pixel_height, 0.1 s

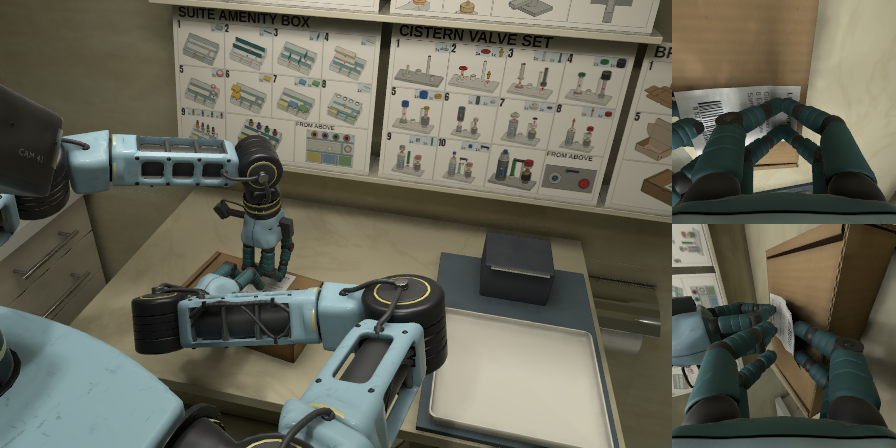R -132 596 703, 34 47 81, -18 88 -43, 18, tips 19 -17 130, 19 17 130, -19 20 131, -19 -16 130. L -100 611 782, 4 100 9, 38 -10 92, 0, tips 18 3 129, 19 -6 129, -19 -6 129, -19 3 130. Base. Camera 690, 1 55 84, 100 -2 0

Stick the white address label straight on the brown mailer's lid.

R244291097498500500502t500499499i500501501m500504500r500499501 L270271076500500500501t500473481i500538467m500539467r500461465 B500500500
